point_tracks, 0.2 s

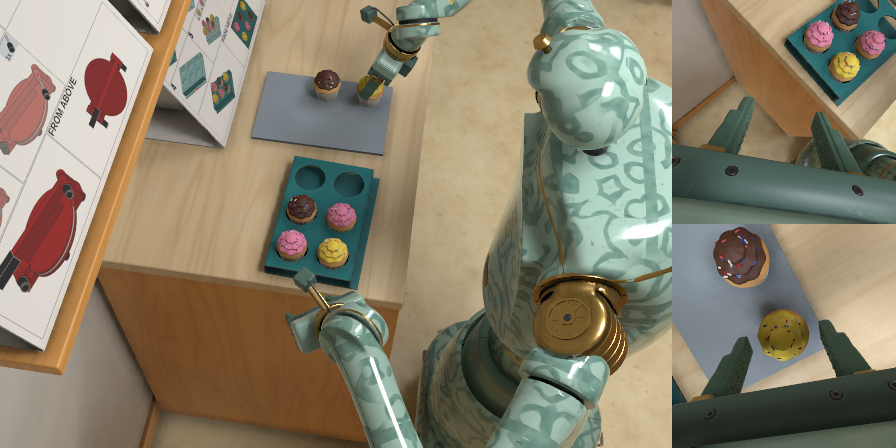R 76 -291 1659, -35 36 87, 42 -77 48, 70. L -39 137 1287, -30 -6 95, 89 -38 26, 60. Base. Camera 1326, 2 -53 -85
0: (397.1, 47.0, 1.555)
1: (363.8, 94.6, 1.638)
2: (381.2, 64.3, 1.681)
10: (333.3, 323.7, 1.173)
11: (333.1, 300.1, 1.298)
12: (287.5, 320.8, 1.277)
base: (0.000, 0.000, 0.000)

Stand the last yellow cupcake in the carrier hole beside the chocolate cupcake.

0: (394.5, 50.8, 1.568)
1: (361.6, 96.9, 1.651)
2: (378.2, 68.1, 1.692)
10: (333.7, 323.9, 1.173)
11: (333.5, 300.2, 1.297)
12: (287.9, 320.8, 1.277)
